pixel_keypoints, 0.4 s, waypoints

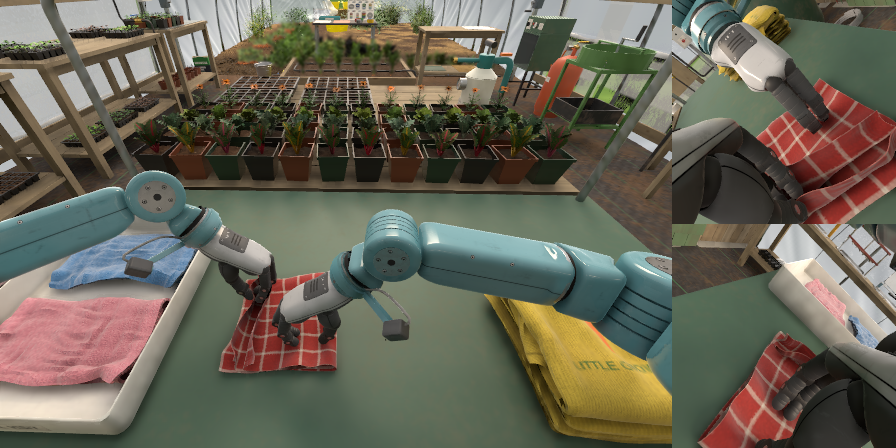R -43 181 458, -3 77 64, -100 -3 -2, 30, tips 15 25 124, 21 70 125, 4 70 125. L -141 122 500, -2 77 64, -100 -1 -1, 0, tips 15 -37 124, 21 -55 125, 4 -48 126. Base. Head 0 40. Camera 451, 0 -77 -64

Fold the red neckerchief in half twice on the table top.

R470598501486667501458666501t501500500i500500500m500500500 L405528499414602500426601499t500492500i500508499m500501500 B500500500
